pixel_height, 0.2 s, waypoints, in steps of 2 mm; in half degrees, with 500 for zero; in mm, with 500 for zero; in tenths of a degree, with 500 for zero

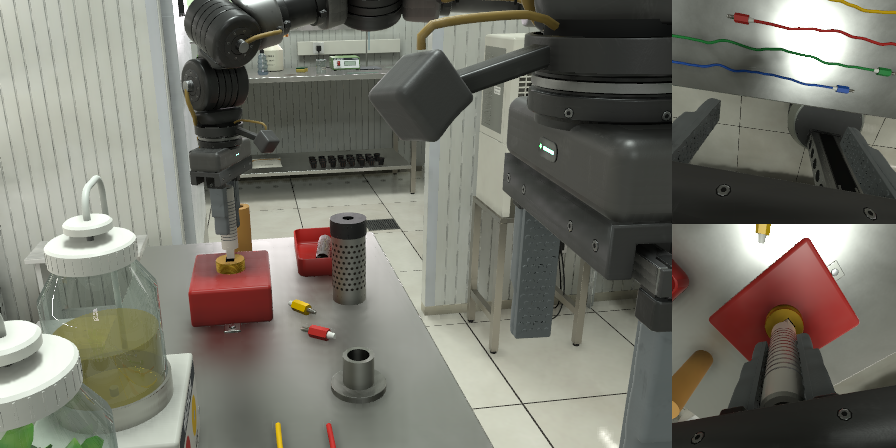R -171 308 903, 1 100 0, -28 0 -96, 25. L 108 163 251, 0 100 0, -7 0 100, 110. Base. Camera 1323, -1 33 94, 100 2 0

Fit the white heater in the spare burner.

R227225505500502500495 L578374580 B500500500
